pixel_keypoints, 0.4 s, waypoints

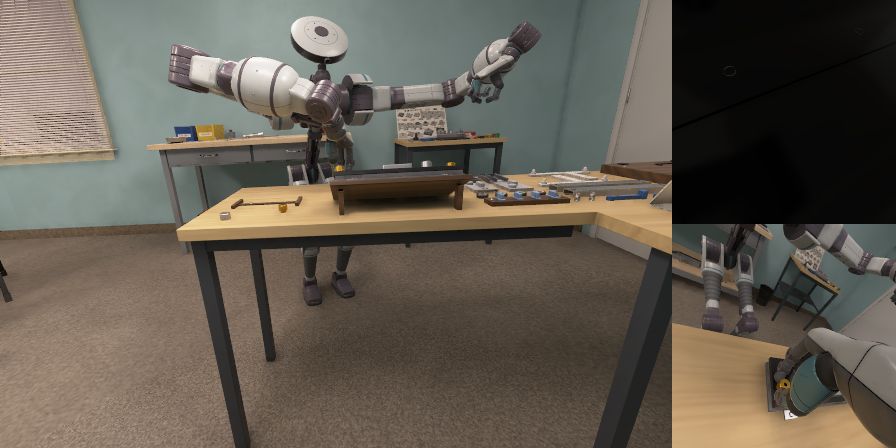R 16 -159 989, 5 94 33, 48 -32 82, 9, tips 22 42 152, 34 72 154, 9 73 154. L 596 -485 1218, 5 95 32, 100 -4 -3, 4, tips 25 -41 134, 26 -75 135, 9 -54 93. Base. Camera 969, -5 -95 -31

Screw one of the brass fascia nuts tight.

R500370503501426510507426490t502529488i497486494m499486494 L649270500649319500643319500t500500500i500500500m500499500 B500500500
